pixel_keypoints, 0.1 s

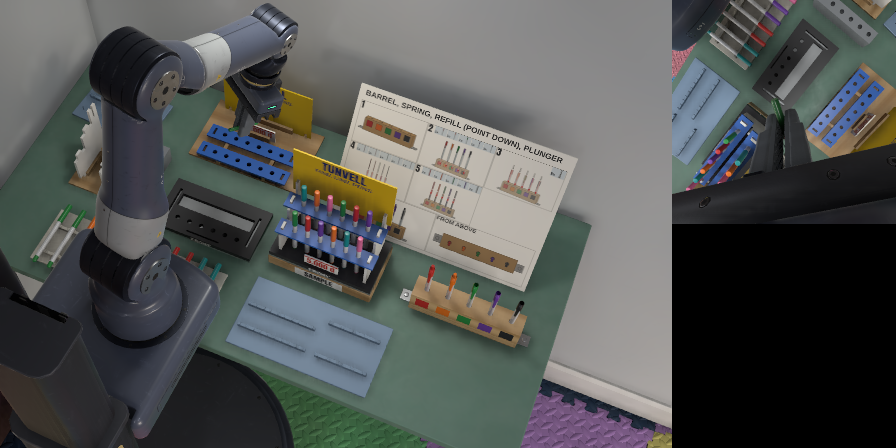R -165 -171 1699, -28 60 75, -53 -75 40, 6. Base. Camera 1689, 4 -51 -86

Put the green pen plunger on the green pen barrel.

R441303488422377490418364489 B500500500
